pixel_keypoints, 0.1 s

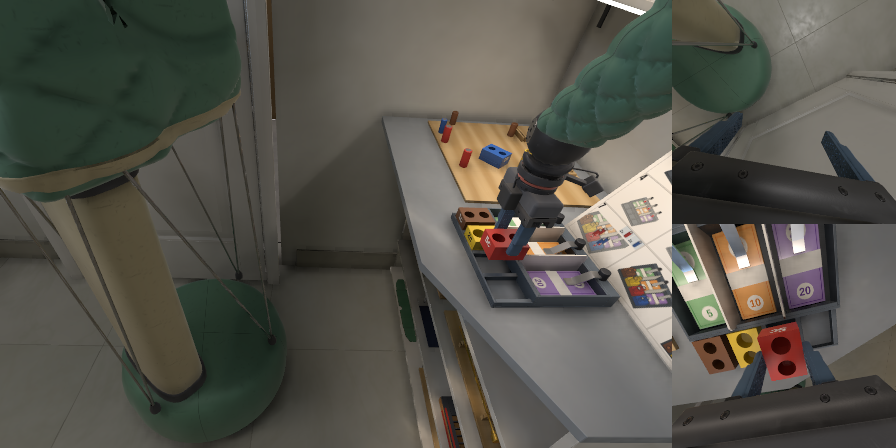R 318 26 677, -7 75 65, 6 66 -75, 49. L -669 -139 1083, -7 75 66, -77 -46 44, 110. Base. Camera 1306, 7 -75 -65

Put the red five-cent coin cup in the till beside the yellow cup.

R693450513660512506673544518 L260374500 B500500500
